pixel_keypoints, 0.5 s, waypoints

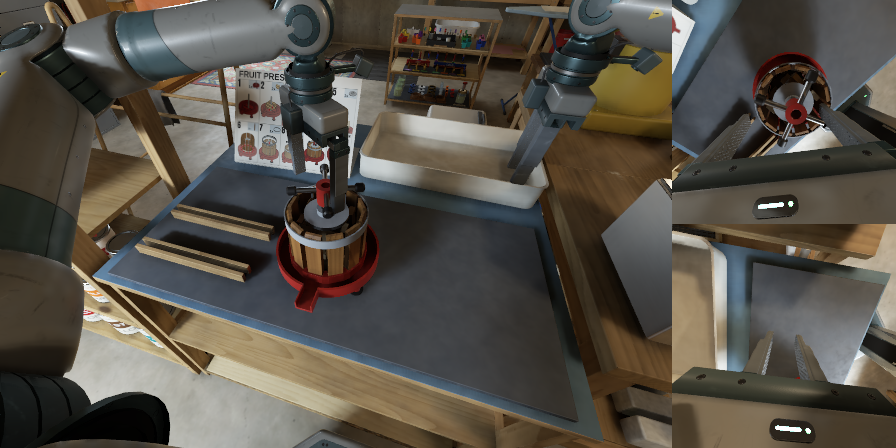R 351 -104 548, 0 69 72, -29 69 -66, 40. L -36 -73 536, 0 69 72, 55 60 -58, 128. Base. Head 17 46. Camera 582, 0 -69 -72

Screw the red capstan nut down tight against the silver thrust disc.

R713327498678406499682432499 L431337557466450566420403532 B500500500
